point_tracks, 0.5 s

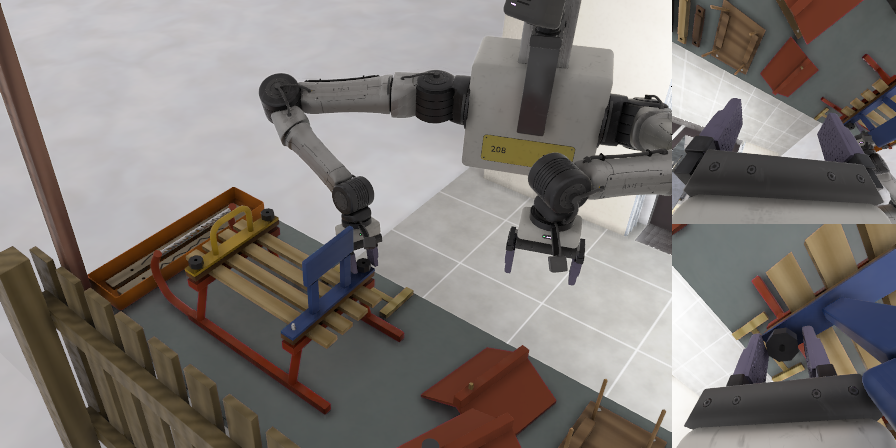R 62 92 1655, 13 91 39, -90 28 -33, 44. L 348 73 1184, 2 79 62, -95 -18 25, 94. Base. Camera 1298, -2 -79 -62
0: (355.0, 215.5, 1.608)
1: (373.2, 257.8, 1.666)
2: (349.1, 265.8, 1.645)
10: (552.3, 209.5, 1.111)
11: (506.0, 259.6, 1.199)
12: (574.8, 272.6, 1.170)
base: (0.000, 0.000, 0.000)

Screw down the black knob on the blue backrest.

0: (356.6, 215.2, 1.609)
1: (370.2, 259.4, 1.661)
2: (353.3, 263.9, 1.650)
10: (552.4, 209.5, 1.111)
11: (506.1, 259.6, 1.199)
12: (574.9, 272.5, 1.170)
